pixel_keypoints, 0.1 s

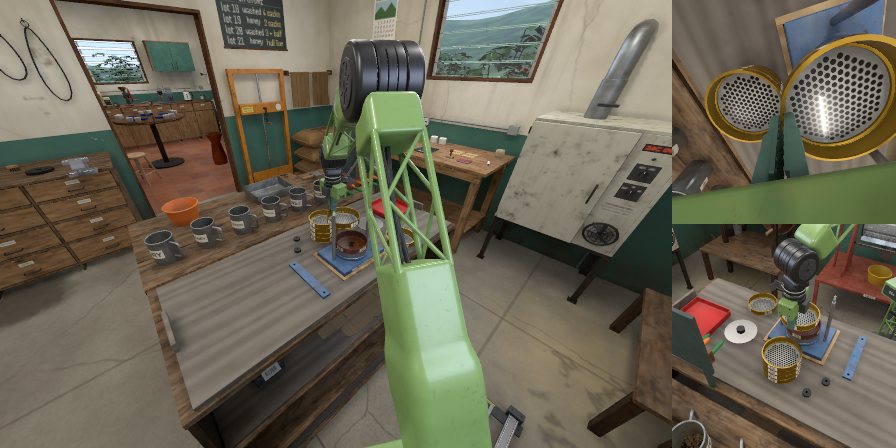R -13 -47 1008, 0 84 55, 65 41 -63, 4. Base. Head -10 33. Camera 681, 0 -84 -55

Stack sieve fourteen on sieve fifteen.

R488434525488471519490474527 B500500500
